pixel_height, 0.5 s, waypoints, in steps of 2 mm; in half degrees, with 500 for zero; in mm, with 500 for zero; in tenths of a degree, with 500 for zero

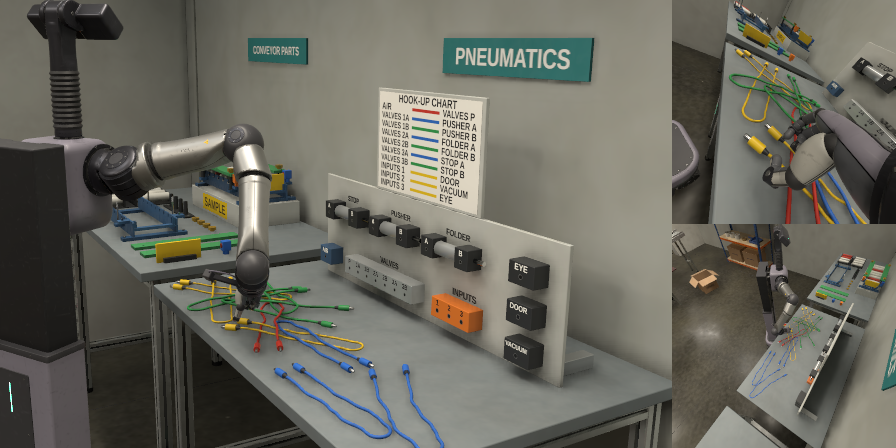R -210 594 1643, -28 94 19, 18 -14 97, 16, tips 14 20 90, 14 59 91, 6 37 62, -8 34 56. Base. Camera 1488, 0 23 97, 100 -1 0

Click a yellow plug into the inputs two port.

R231323434490511524500t501501500i500500500m500500500r500500500 B500500500
